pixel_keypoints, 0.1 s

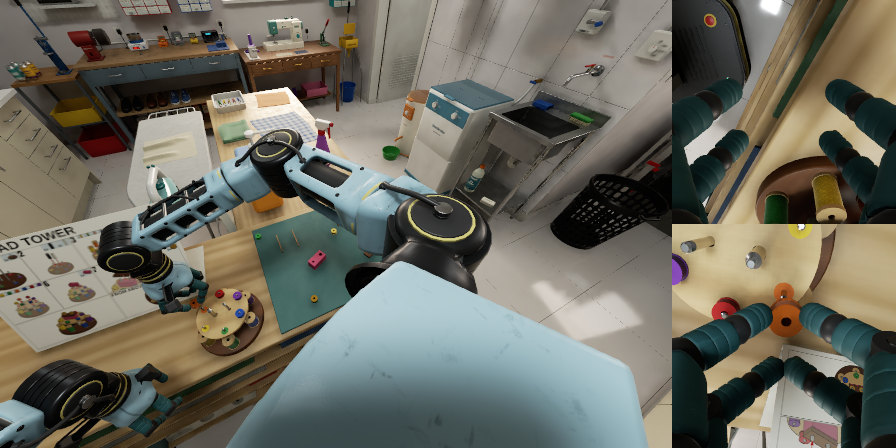R -356 180 552, 1 64 77, -79 47 -39, 14, tips 19 -14 131, 19 17 131, -19 7 128, -19 -7 128. L -374 372 479, 0 64 77, -78 -48 40, 48, tips 19 32 131, 19 -32 131, -19 -32 131, -19 32 131. Base. Head -60 50. Camera 683, 0 -64 -77

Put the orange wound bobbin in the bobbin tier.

R330578524362607515353613525t500508497i500486495m500497498r500504499 L283753500319741497332775503t500500500i500500500m500500500r500501500 B500500500 E500500
